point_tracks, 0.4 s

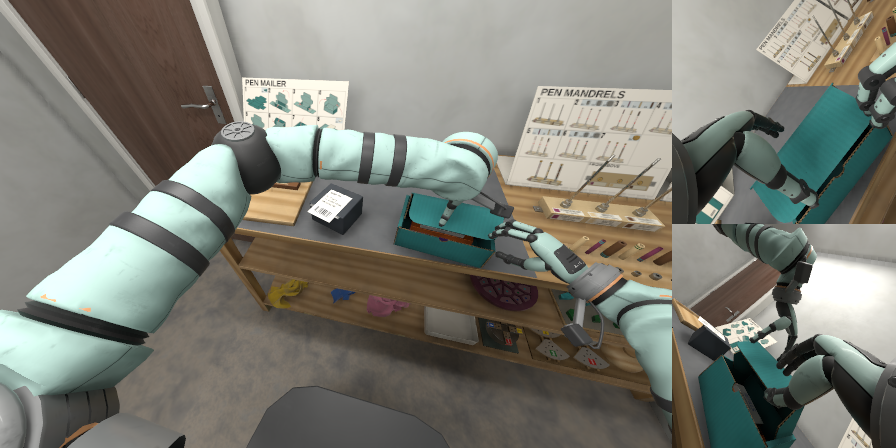R 318 41 437, -34 -2 94, -35 -92 -15, 29, tips 12 18 104, 18 60 105, 3 60 105. L 248 -40 490, 11 58 81, -52 72 -46, 81, tips 13 11 103, 18 -89 104, 3 -90 105. Base. Camera 1353, -4 -67 -74
0: (582.8, 253.4, 0.324)
1: (501.0, 255.5, 0.441)
2: (494.9, 232.5, 0.433)
3: (0.012, 0.018, 0.104)
4: (0.018, 0.060, 0.105)
5: (0.003, 0.060, 0.105)
10: (469.2, 160.2, 0.393)
11: (441.7, 221.2, 0.467)
12: (454.8, 189.5, 0.513)
13: (0.013, 0.011, 0.103)
14: (0.018, -0.089, 0.104)
15: (0.003, -0.090, 0.105)
base: (0.000, 0.000, 0.000)

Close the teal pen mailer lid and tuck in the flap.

0: (532.4, 241.1, 0.363)
1: (469.0, 244.3, 0.480)
2: (463.6, 222.8, 0.471)
4: (0.018, 0.061, 0.105)
5: (0.004, 0.061, 0.105)
10: (465.0, 169.7, 0.411)
11: (438.9, 227.2, 0.484)
12: (451.9, 196.3, 0.530)
14: (0.018, -0.089, 0.105)
15: (0.003, -0.089, 0.105)
